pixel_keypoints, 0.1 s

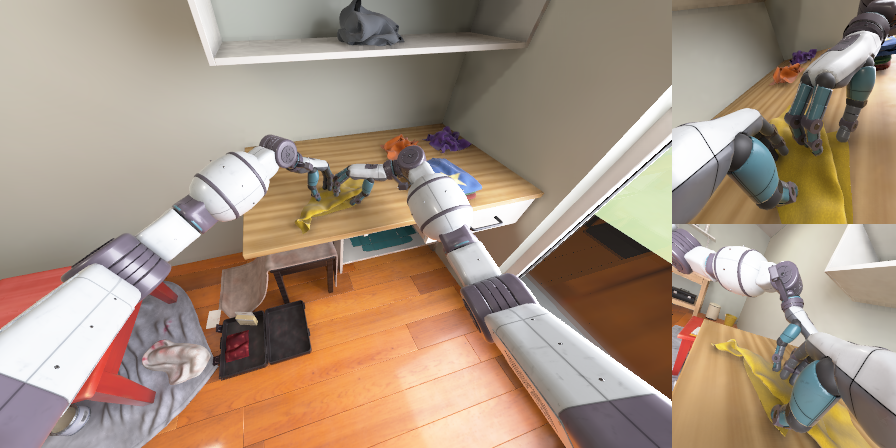R 36 -101 815, -45 62 64, -85 -52 -10, 45, tips 21 26 153, 29 92 154, 6 92 154. L -50 -124 851, 18 71 68, -50 66 -56, 48, tips 21 -24 153, 30 -92 155, 6 -92 154. Base. Head 0 46. Camera 1350, 0 -69 -72

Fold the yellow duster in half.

R529425494520470495503453497t500495501i500500500m500500500 L478409503480460499492442506t500501500i500501500m500500500 B500500500 E500500
